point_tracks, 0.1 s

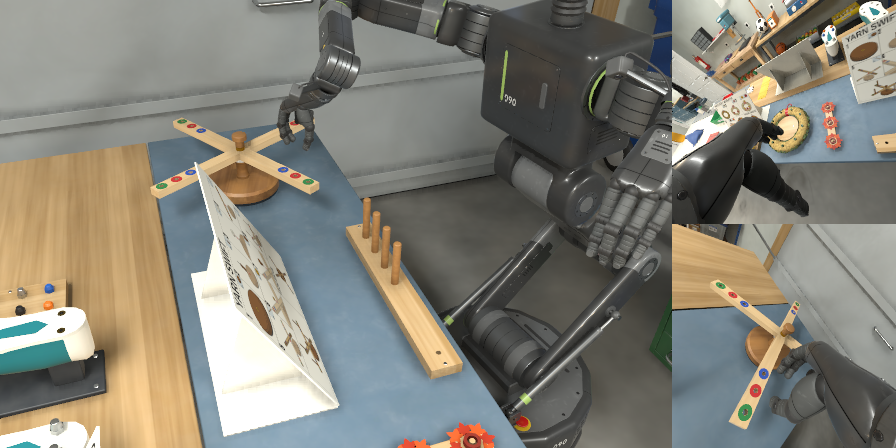R -85 -184 1397, 0 81 58, -75 -39 54, 35, tips 15 22 124, 24 72 126, 7 72 125, -10 40 66, -21 39 60. L 361 8 803, -1 82 58, 70 -41 59, 96, tips 15 12 123, 21 -106 124, 4 -106 125, -13 -107 122, -28 -104 102. Base. Camera 852, 0 -82 -58
0: (295.0, 89.4, 1.328)
1: (305.7, 144.1, 1.383)
2: (288.1, 136.2, 1.412)
3: (0.015, 0.022, 0.124)
4: (0.024, 0.072, 0.126)
5: (0.007, 0.072, 0.125)
6: (-0.010, 0.040, 0.066)
7: (-0.021, 0.039, 0.060)
10: (645.6, 145.8, 0.733)
11: (637.3, 211.3, 0.837)
12: (597.3, 249.0, 0.769)
13: (0.015, 0.012, 0.123)
14: (0.021, -0.106, 0.124)
15: (0.004, -0.106, 0.125)
16: (-0.013, -0.107, 0.122)
17: (-0.028, -0.104, 0.102)
base: (0.000, 0.000, 0.000)

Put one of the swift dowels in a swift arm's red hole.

0: (313.7, 97.0, 1.304)
1: (325.4, 151.4, 1.361)
2: (304.8, 145.3, 1.385)
3: (0.015, 0.023, 0.124)
5: (0.007, 0.071, 0.125)
10: (645.5, 145.8, 0.733)
11: (637.2, 211.4, 0.837)
12: (597.2, 249.1, 0.769)
